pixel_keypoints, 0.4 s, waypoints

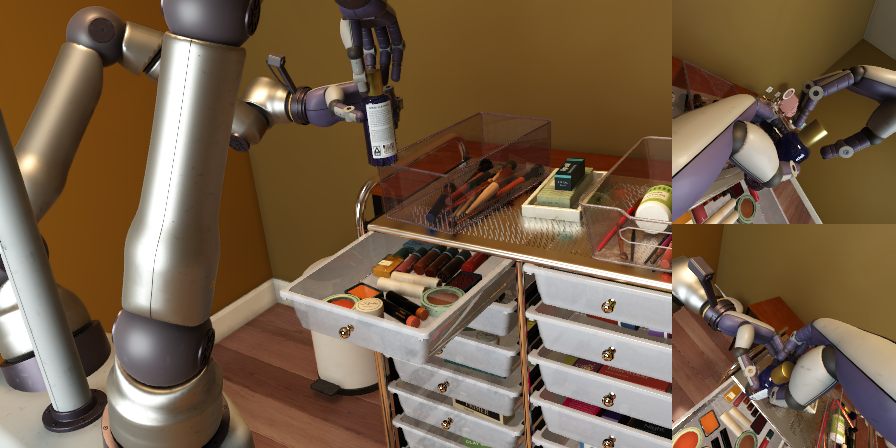R 53 -221 1213, 13 91 39, 36 -41 84, 44, tips 17 21 137, 25 82 138, 6 82 138, -15 82 134. L 63 -178 1241, 40 39 -83, -91 29 -30, 40, tips 16 -21 137, 25 -78 138, 6 -78 139, -14 -77 133. Camera 550, -14 -91 -39

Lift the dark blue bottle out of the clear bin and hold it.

R523166500515292509551275492t500500500i500500500m500500500r500500500 L489310487528338497548324502t506445475i498531489m500520491r500506499
